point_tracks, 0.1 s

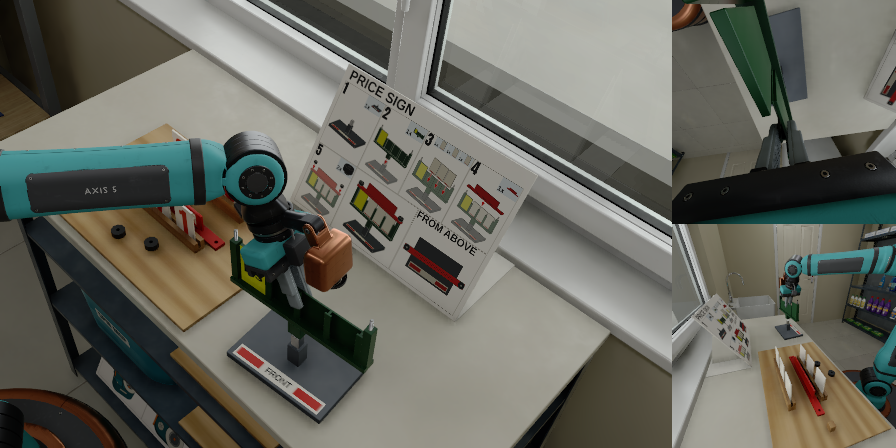R -55 108 1129, 26 82 52, 61 -55 57, 11. Camera 1954, 6 -68 -73
0: (274.7, 229.9, 1.067)
1: (291.8, 301.3, 1.120)
2: (305.2, 288.7, 1.138)

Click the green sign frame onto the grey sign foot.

0: (275.0, 230.6, 1.074)
1: (294.5, 299.3, 1.130)
2: (303.0, 291.2, 1.141)
